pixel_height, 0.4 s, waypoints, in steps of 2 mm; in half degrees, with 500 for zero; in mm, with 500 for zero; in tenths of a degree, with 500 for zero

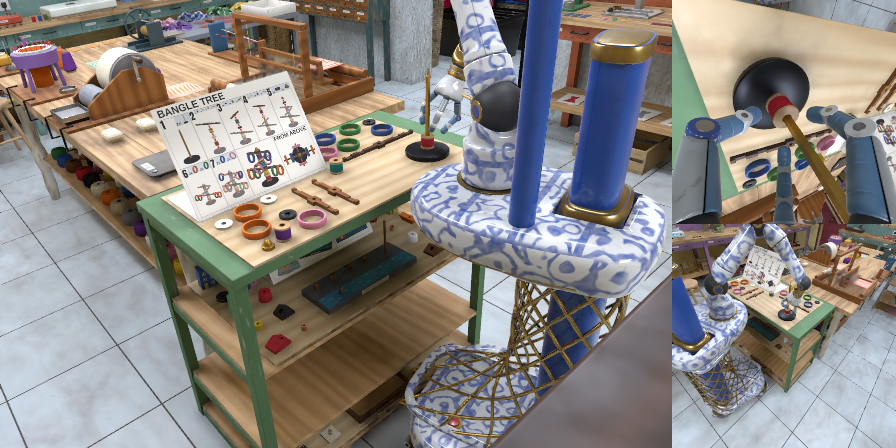R 242 614 1558, -44 89 -12, -86 -46 -23, 58, tips 0 -37 146, 32 19 147, -32 19 146. Base. Camera 1560, -4 51 86, 100 7 0

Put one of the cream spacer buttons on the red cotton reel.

R433125473500500500584t500456500i538522500m462521500
